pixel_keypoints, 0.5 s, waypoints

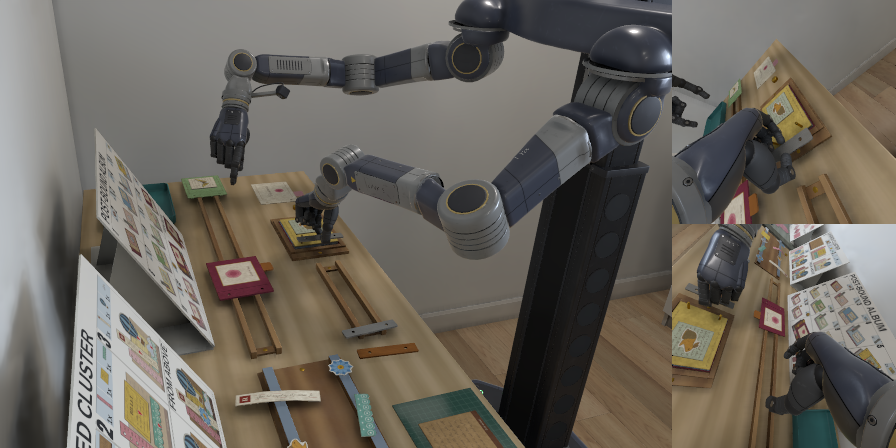R -222 -116 1337, -9 90 43, -2 43 -90, 46, tips 15 6 124, 15 88 125, 6 44 74, -10 40 66, -21 39 59. L -36 32 1278, -13 90 41, 33 43 -84, 7, tips 17 -31 107, 18 -61 108, 6 -44 66, -10 -42 60, -21 -41 54. Base. Camera 639, 4 -90 -44

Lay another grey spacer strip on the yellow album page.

R402344500403413502398430498t500500500i500500500m500500500r500500499l500500499 L486438511481516514479510510t500498499i500503499m500500500r500500500l500500500 B500500500
